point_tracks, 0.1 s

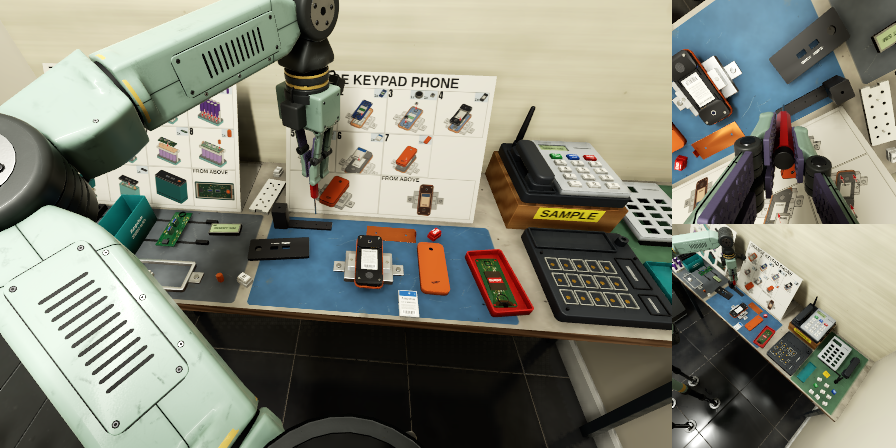R -41 -98 582, 0 71 71, -82 -40 40, 13. Base. Head 4 45. Camera 1319, 0 -70 -71
0: (307.8, 102.7, 0.497)
1: (319.5, 171.1, 0.576)
2: (304.6, 164.9, 0.589)
base: (0.000, 0.000, 0.000)
head: (0.065, 0.790)

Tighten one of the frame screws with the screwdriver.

0: (324.3, 107.9, 0.492)
1: (331.7, 173.4, 0.577)
2: (320.4, 172.5, 0.579)
